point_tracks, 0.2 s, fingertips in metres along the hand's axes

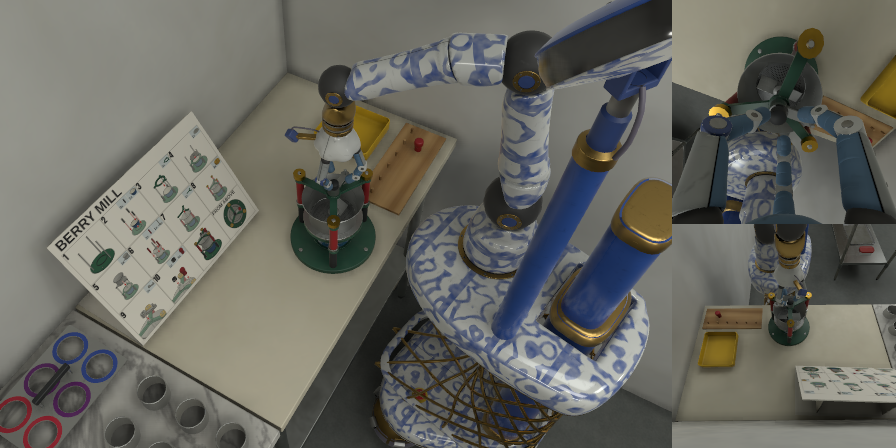R 0 -101 1297, -2 57 82, 58 -66 48, 37, tips 0 -26 147, 23 13 147, -23 13 147. Base. Camera 1222, 1 -58 -82
0: (336.3, 136.2, 1.198)
1: (327.3, 183.8, 1.283)
2: (342.8, 167.0, 1.310)
3 thumb: (0.000, -0.026, 0.147)
4 index: (0.023, 0.013, 0.147)
5 middle: (-0.023, 0.013, 0.147)
base: (0.000, 0.000, 0.000)

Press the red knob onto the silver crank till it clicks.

0: (347.5, 120.5, 1.202)
1: (337.6, 169.3, 1.287)
2: (353.3, 152.3, 1.315)
3 thumb: (0.000, -0.027, 0.147)
4 index: (0.024, 0.014, 0.147)
5 middle: (-0.024, 0.013, 0.147)
